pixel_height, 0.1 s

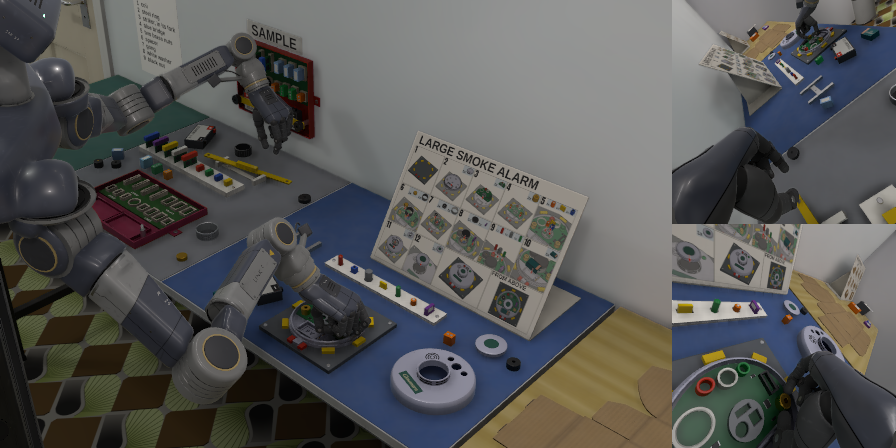R 4 1051 1292, 5 100 -1, 96 -5 -26, 11, tips 12 28 107, 18 63 108, 7 44 64, -10 42 57, -22 41 51. L -162 955 1879, 0 100 0, -70 0 72, 12, tips 15 -28 124, 15 -65 125, 7 -44 74, -10 -40 66, -21 -39 59. Base. Camera 1070, 0 53 85, 100 1 0

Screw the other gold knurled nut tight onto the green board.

R341334018500495500501t504501499i499503500m500499507r500499505l501498505 L270146115500500500499t500500500i499500500m500500499r500500500l500500500 B500500500
